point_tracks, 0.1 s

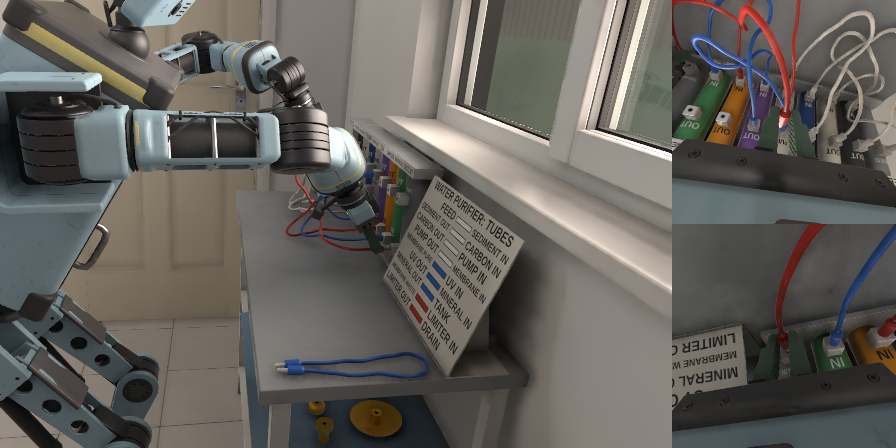R 90 50 1242, 42 81 41, -22 -35 91, 13. L -32 -188 1393, 42 81 40, -20 -35 92, 13. Base. Camera 524, 8 -93 -35
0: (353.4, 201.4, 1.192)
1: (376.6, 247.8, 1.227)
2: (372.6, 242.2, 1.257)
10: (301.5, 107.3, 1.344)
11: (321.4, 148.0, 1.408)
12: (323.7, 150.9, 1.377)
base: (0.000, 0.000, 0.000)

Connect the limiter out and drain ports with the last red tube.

0: (357.2, 201.4, 1.195)
1: (379.5, 246.6, 1.235)
2: (376.9, 243.1, 1.253)
10: (301.5, 107.3, 1.344)
11: (321.8, 148.6, 1.402)
12: (323.3, 150.4, 1.383)
